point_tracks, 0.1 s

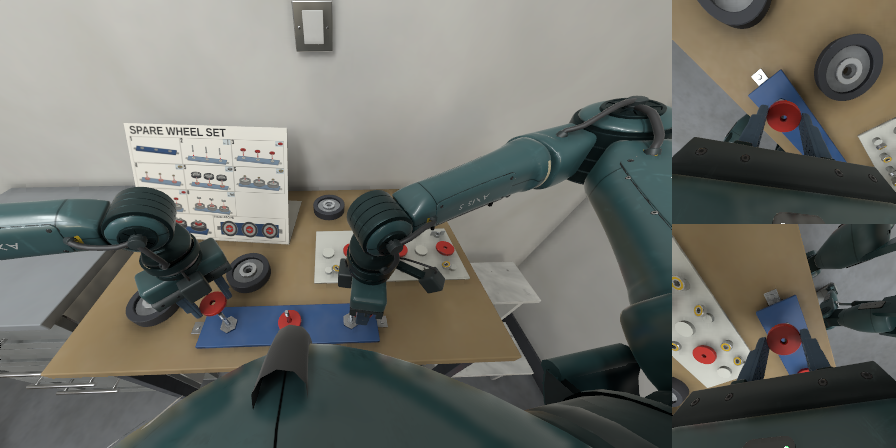R 49 147 410, 0 71 70, -13 70 -71, 44. L -230 143 414, 0 71 70, 74 -47 48, 44. Base. Head -10 45. Camera 483, 0 -71 -70
0: (369.0, 265.5, 0.326)
1: (362.5, 287.6, 0.433)
2: (360.8, 321.1, 0.388)
10: (178.7, 261.9, 0.330)
11: (227.3, 289.4, 0.430)
12: (192.3, 311.6, 0.399)
base: (0.000, 0.000, 0.000)
head: (-0.172, 0.781)

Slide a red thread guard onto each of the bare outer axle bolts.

0: (359.2, 266.3, 0.329)
1: (354.9, 290.3, 0.432)
2: (352.7, 318.6, 0.394)
10: (182.4, 268.7, 0.326)
11: (228.3, 296.4, 0.423)
12: (198.4, 315.9, 0.397)
